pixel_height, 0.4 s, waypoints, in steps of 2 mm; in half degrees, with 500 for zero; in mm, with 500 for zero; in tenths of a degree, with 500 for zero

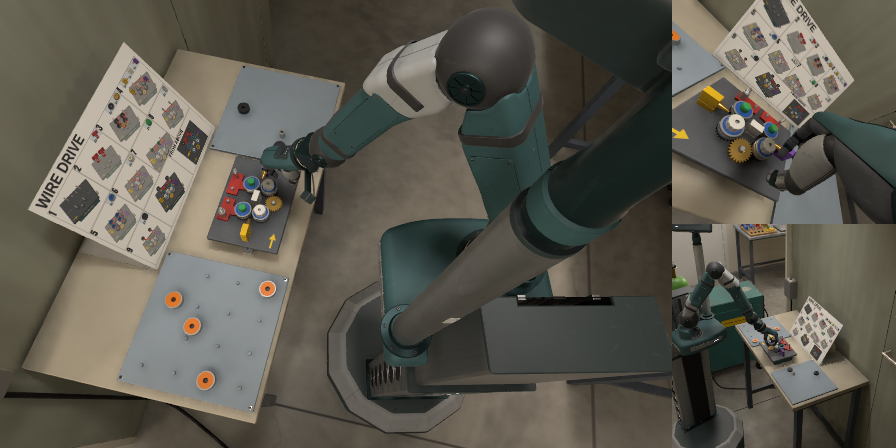R -81 843 475, 4 99 10, -91 0 40, 13, tips 15 27 124, 15 67 126, 6 43 74. Base. Camera 1827, 4 92 39, 100 -5 0

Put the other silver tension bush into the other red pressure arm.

R282176491499500500499t500500501i500500500m500500499 B583500500
